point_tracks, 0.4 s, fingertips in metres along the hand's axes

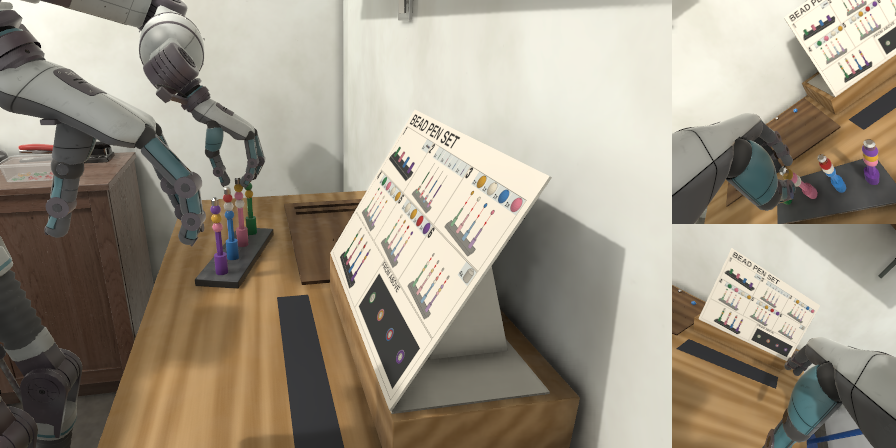R -225 -2 536, 0 93 36, 100 0 -1, 119, tips 21 -14 152, 30 130 154, 6 130 155. L -219 -101 1094, -1 94 35, -100 3 -10, 22, tips 21 -37 153, 34 -79 154, 9 -79 154. Base. Camera 482, -1 -93 -37
0: (103.8, 106.4, 0.492)
1: (58.1, 221.0, 0.537)
2: (188.2, 221.2, 0.535)
3 thumb: (0.021, -0.014, 0.152)
4 index: (0.030, 0.130, 0.154)
5 middle: (0.006, 0.130, 0.155)
10: (230.6, 120.8, 1.052)
11: (224.5, 176.7, 1.092)
12: (243.9, 176.3, 1.096)
13 thumb: (0.021, -0.037, 0.153)
14 index: (0.034, -0.079, 0.154)
15 middle: (0.009, -0.079, 0.154)
base: (0.000, 0.000, 0.000)

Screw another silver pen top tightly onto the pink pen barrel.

0: (104.2, 106.4, 0.492)
1: (58.4, 221.1, 0.536)
2: (188.7, 221.3, 0.535)
10: (229.8, 120.8, 1.047)
11: (225.8, 178.3, 1.079)
12: (243.0, 174.7, 1.104)
13 thumb: (0.022, -0.037, 0.153)
14 index: (0.034, -0.080, 0.154)
